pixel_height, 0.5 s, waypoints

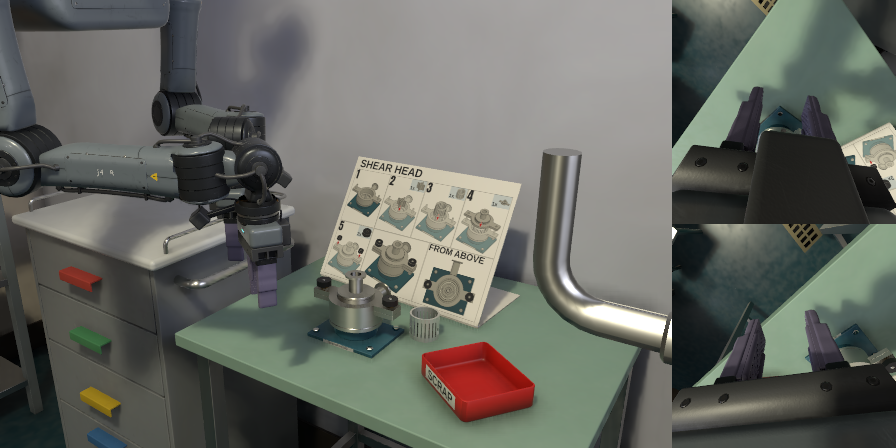R -122 416 889, 0 100 0, -36 0 93, 44. L -185 408 1062, 0 100 0, 7 0 100, 44. Base. Camera 593, 0 32 95, 100 1 0

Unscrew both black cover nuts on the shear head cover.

R263291178500500500500 L239248185500500500500 B590491664
